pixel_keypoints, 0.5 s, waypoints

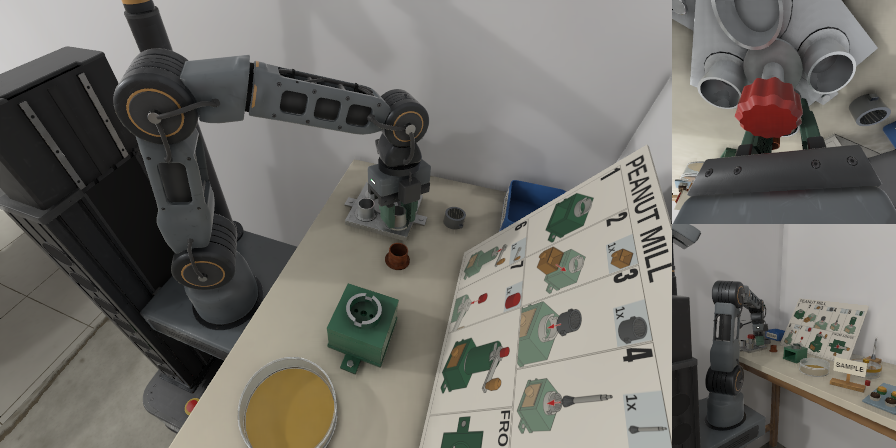R 116 -18 674, 9 78 62, 93 -29 23, 32. Base. Camera 513, -4 -70 -72

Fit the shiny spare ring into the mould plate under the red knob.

R560399512548488512569477510 B500500500
